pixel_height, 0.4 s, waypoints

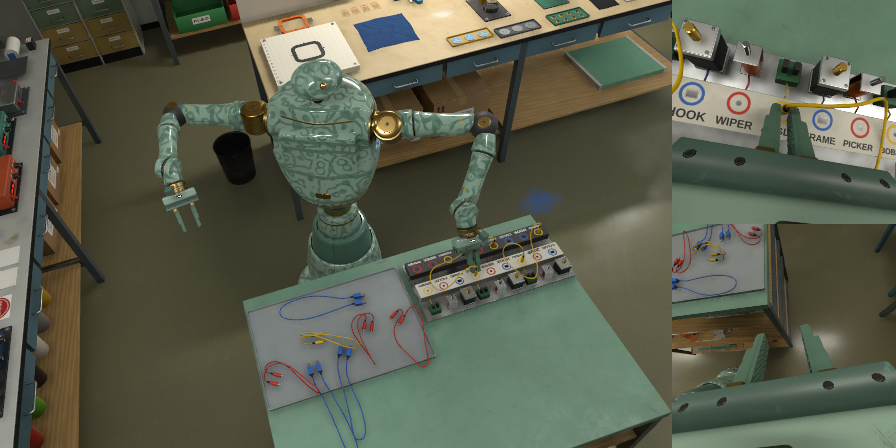R -625 1397 1193, 28 71 -65, -92 1 -39, 40. L 328 1568 1074, 17 81 -56, -96 0 -29, 10. Base. Camera 1640, -7 77 64, 100 9 0

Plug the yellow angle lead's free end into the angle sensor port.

R191225243 L474268068500500500491 B500500500
